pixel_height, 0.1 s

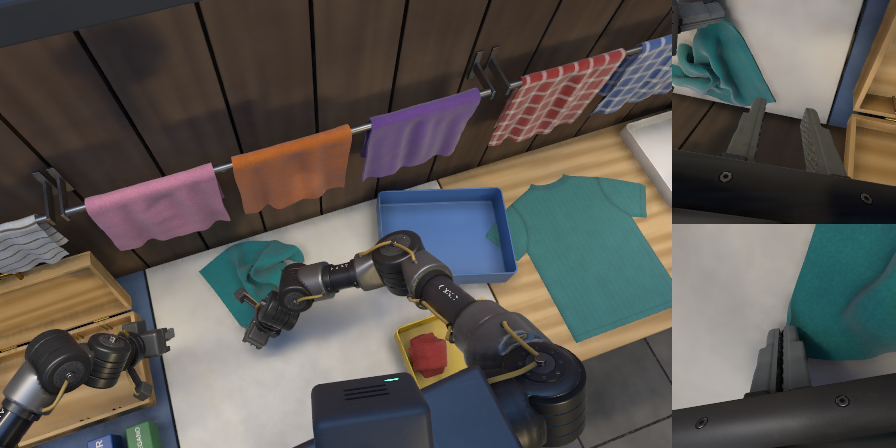R -209 1256 277, -44 90 -2, 33 18 93, 2. L -371 1073 228, 12 91 40, -98 18 -11, 33. Camera 1284, 0 91 42, 100 0 0

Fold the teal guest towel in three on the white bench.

R252341028493507503498 L159334211
